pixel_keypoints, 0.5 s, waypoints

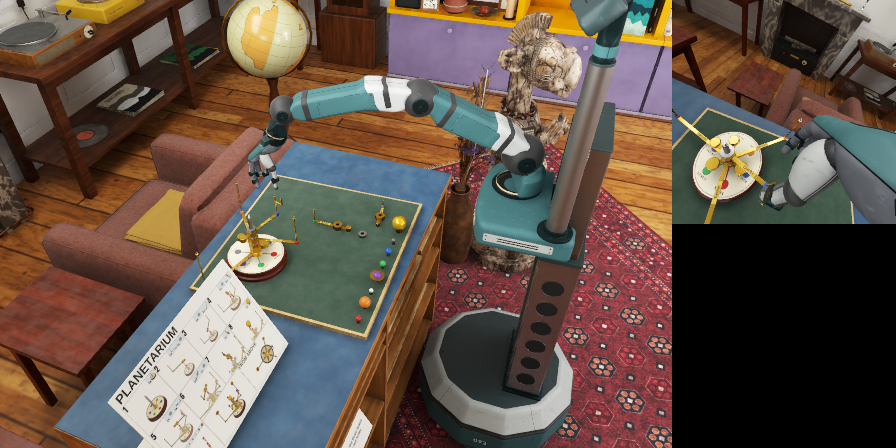R -201 -114 1664, 17 93 33, -78 -8 62, 35, tips 15 13 125, 15 82 126, 6 43 75. Base. Camera 1241, -4 -75 -66

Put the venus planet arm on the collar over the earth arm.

R460379547469438524470439529t500506499i500489499m500501499 B500500500
